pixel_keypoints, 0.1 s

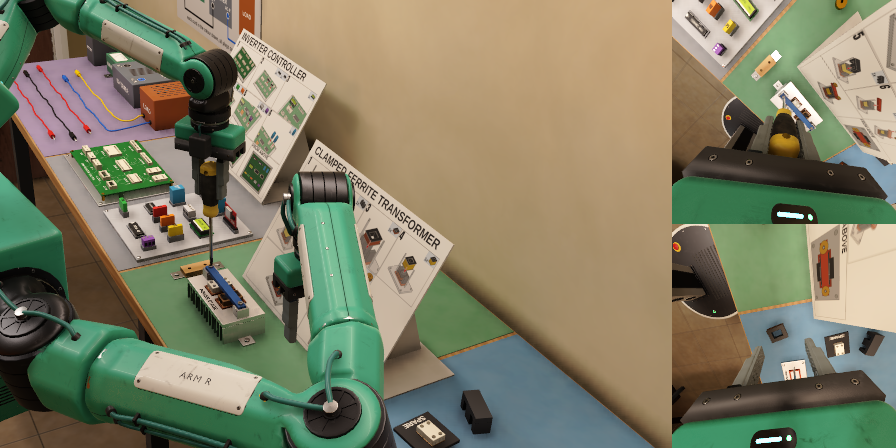R -34 146 1252, -7 87 50, 86 -20 46, 60. L -217 -60 1514, -6 87 49, 93 23 -29, 31. Camera 922, 6 -87 -49

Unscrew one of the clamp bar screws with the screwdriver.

R481545500 L374351501378450501372444500
